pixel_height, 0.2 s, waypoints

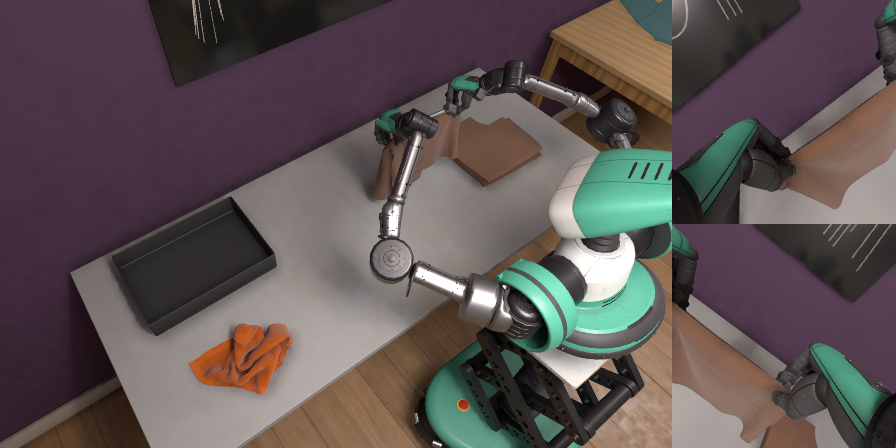R 329 965 1134, -18 98 6, -65 -17 74, 4, tips 16 31 124, 22 50 126, 5 50 127, -13 47 122, -27 88 110. L 157 968 1016, -1 98 18, 48 16 -86, 0, tips 16 -35 125, 22 -51 126, 2 -49 126, -13 -48 122, -28 -49 109. Base. Camera 1279, 0 80 60, 100 0 0

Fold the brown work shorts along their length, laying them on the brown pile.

R444102319502500502496t505543478i496474486m500485491r500500500l500500500 L387131315503500502499t505456475i496527486m504513492r500500500l500499500 B500500500
